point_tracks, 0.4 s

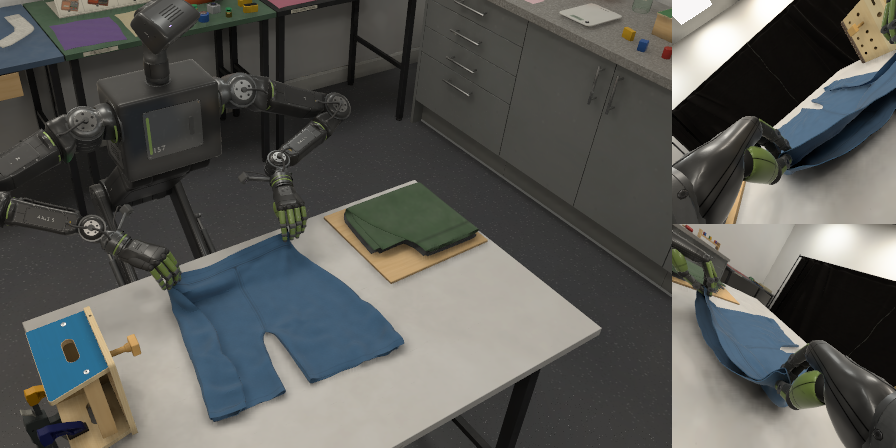R -407 136 1814, 42 75 51, 85 -13 -50, 0, tips 17 45 122, 21 59 126, 4 55 124, -12 52 122, -27 54 109. L -133 32 1980, 12 99 8, -24 -5 97, 0, tips 16 -48 121, 23 -59 126, 4 -54 124, -12 -51 122, -27 -53 109. Base. Camera 1315, 5 -79 -62
0: (144.3, 241.8, 1.753)
1: (168.0, 278.1, 1.819)
2: (173.9, 277.3, 1.809)
3: (0.017, 0.045, 0.122)
4: (0.021, 0.059, 0.126)
5: (0.004, 0.055, 0.124)
6: (-0.012, 0.052, 0.122)
7: (-0.027, 0.054, 0.109)
10: (280.3, 190.9, 1.971)
11: (285.1, 234.7, 1.990)
12: (286.4, 235.2, 1.970)
13: (0.016, -0.048, 0.121)
14: (0.023, -0.059, 0.126)
15: (0.004, -0.054, 0.124)
16: (-0.012, -0.051, 0.122)
17: (-0.027, -0.053, 0.109)
base: (0.000, 0.000, 0.000)

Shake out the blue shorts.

0: (151.0, 231.6, 1.685)
1: (174.9, 266.5, 1.761)
2: (181.2, 266.2, 1.751)
3: (0.019, 0.068, 0.110)
4: (0.020, 0.041, 0.119)
5: (0.004, 0.050, 0.122)
10: (290.7, 178.3, 1.912)
11: (295.5, 223.6, 1.931)
12: (297.0, 224.0, 1.911)
13: (0.019, -0.068, 0.110)
14: (0.020, -0.040, 0.118)
15: (0.004, -0.050, 0.121)
